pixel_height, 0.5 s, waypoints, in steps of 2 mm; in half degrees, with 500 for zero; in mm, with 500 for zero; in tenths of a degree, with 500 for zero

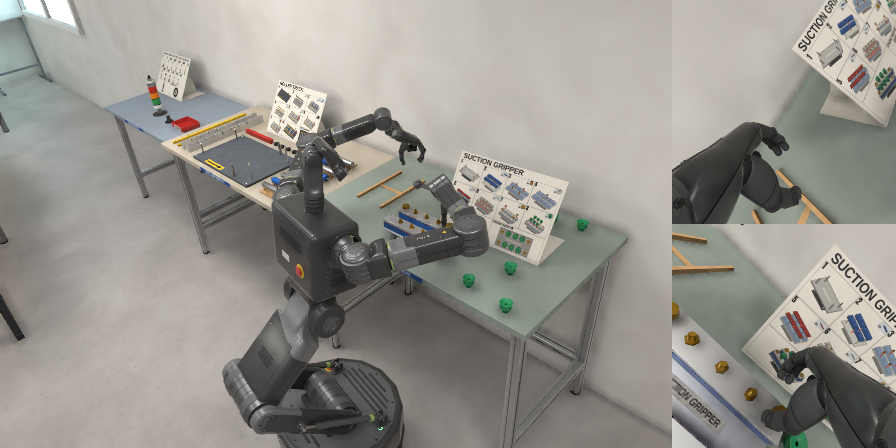R 305 1116 1637, 0 100 -1, 62 1 79, 48, tips 22 10 125, 24 73 125, 6 73 125, -10 40 66, -21 39 60. L 200 1022 1948, 0 100 0, -98 0 -21, 53, tips 15 -13 124, 23 -81 125, 7 -81 125, -10 -40 66, -21 -39 59. Base. Camera 2066, -6 55 83, 99 11 0

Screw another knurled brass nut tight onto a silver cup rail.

R455220476500489499476t492524497i500499500m500500500r500500500l500500500 L411160522500500500499t500499500i500500500m500500500r500500500l500500500 B500500500
